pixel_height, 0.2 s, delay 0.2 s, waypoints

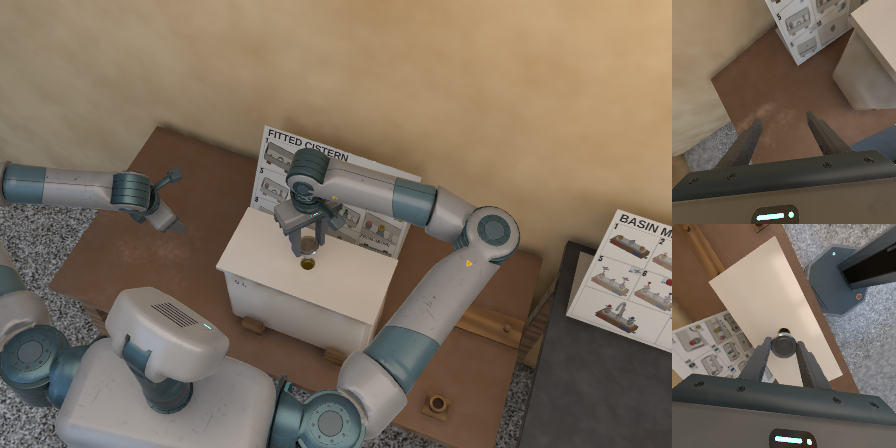R -8 1274 723, 0 100 -1, -86 0 -51, 46. L -336 1375 851, 8 92 38, 71 22 -68, 83. Base. Camera 1643, 3 85 52, 100 -4 0

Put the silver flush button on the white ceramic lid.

R306243366500499500491 L167214269500500500500 B500500500
